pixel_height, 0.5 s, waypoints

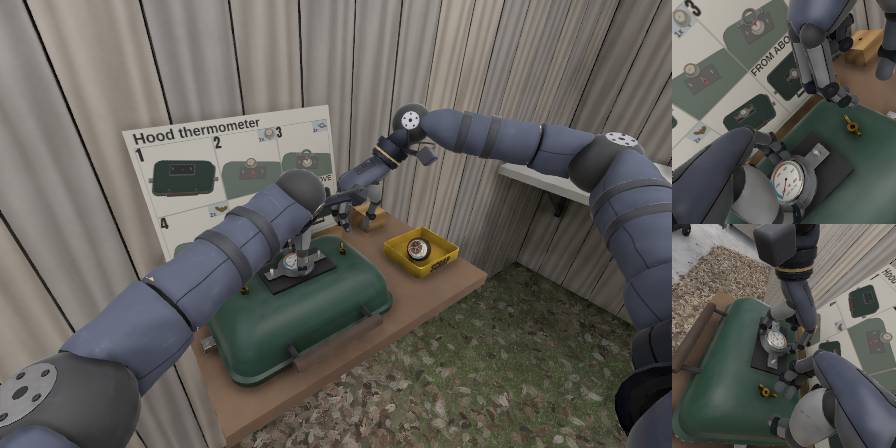R 49 350 567, 0 100 0, -96 0 -27, 26, tips 15 26 124, 24 67 125, 6 67 125, -10 40 66, -21 39 59. L -73 393 495, 1 100 1, 38 1 -92, 53, tips 15 -14 124, 24 -80 126, 6 -83 125, -10 -43 56, -22 -42 51. Camera 486, 1 53 85, 100 -2 0

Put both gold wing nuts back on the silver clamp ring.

R356222136500500500501t500500500i500500500m500501500r500500499l500500501 L295259093500500500515t500509500i500493500m500494500r500503503l501502502
